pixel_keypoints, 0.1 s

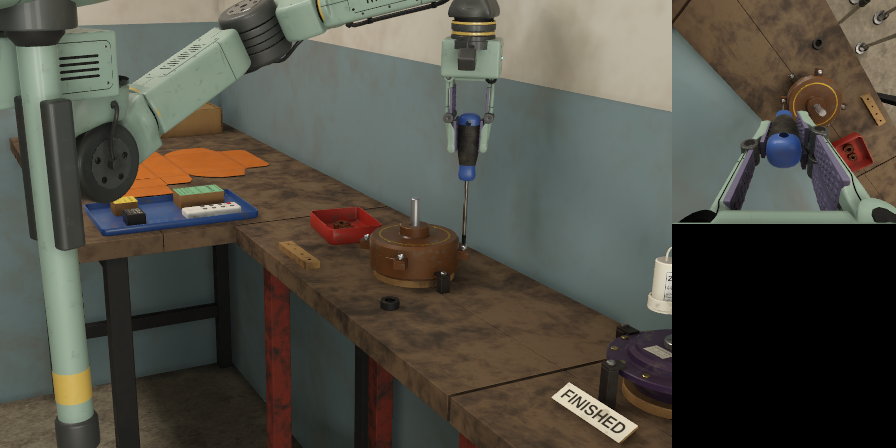R 198 -127 1339, 0 95 30, -97 -7 24, 31. Base. Camera 1282, 0 -96 -28

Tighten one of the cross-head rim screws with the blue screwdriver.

R635250500644370508619371491 B500500500
